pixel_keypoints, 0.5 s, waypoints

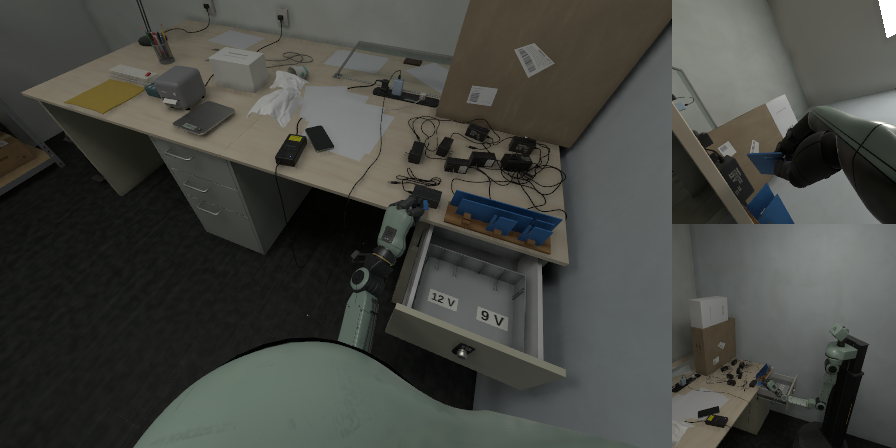R 230 -45 812, 74 -39 55, -7 -86 -51, 0, tips 19 47 149, 31 64 150, 8 66 149, -14 52 68. Base. Head -18 52. Camera 858, 0 -62 -79

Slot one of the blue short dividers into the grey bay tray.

R571506445594490460593480468t502520492i498489496m499492496r500500500 B500500500
